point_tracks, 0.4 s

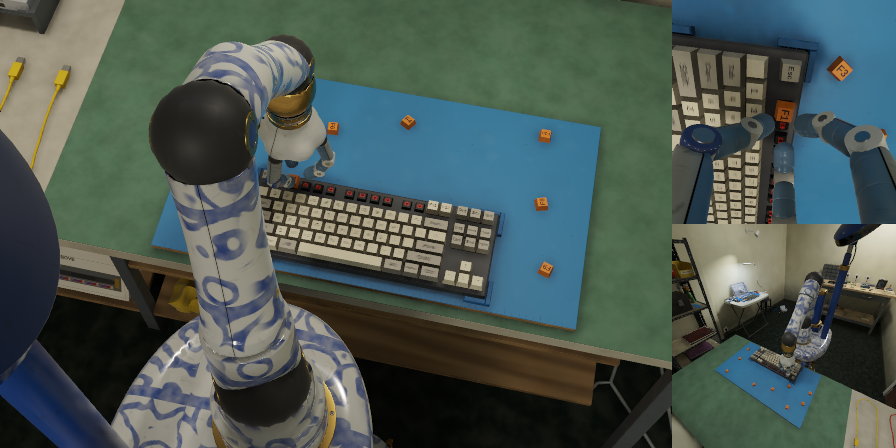R -57 -77 1396, 2 46 89, 59 -72 36, 19, tips 0 -18 147, 15 9 146, -15 9 147. Base. Camera 2132, -3 -46 -89
0: (290.1, 123.8, 1.290)
1: (287.3, 179.1, 1.389)
2: (303.7, 160.0, 1.403)
3: (0.000, -0.018, 0.147)
4: (0.015, 0.009, 0.146)
5: (-0.015, 0.009, 0.147)
base: (0.000, 0.000, 0.000)

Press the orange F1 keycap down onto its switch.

0: (291.2, 119.8, 1.292)
1: (288.3, 175.4, 1.391)
2: (304.8, 156.2, 1.406)
3: (0.000, -0.018, 0.146)
5: (-0.015, 0.008, 0.147)
